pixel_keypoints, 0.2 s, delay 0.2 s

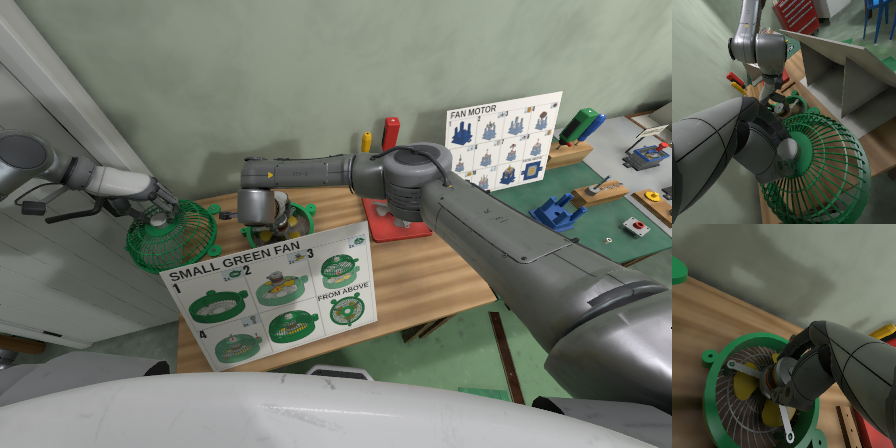R -179 -8 796, 0 57 82, 8 -82 56, 42, tips 14 20 134, 26 77 135, 6 81 135, -11 74 131. L -417 -14 620, 0 56 83, -96 22 -15, 29, tips 15 -27 134, 24 -73 135, 6 -71 135, -11 -66 131. Base. Head 5 56. Camera 731, 0 -56 -83

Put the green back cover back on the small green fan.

R433459509439507514442488503t502542485i497475492m500485496r501496499 L289438499315492501331487497t498462485i497527490m500513495 E500500
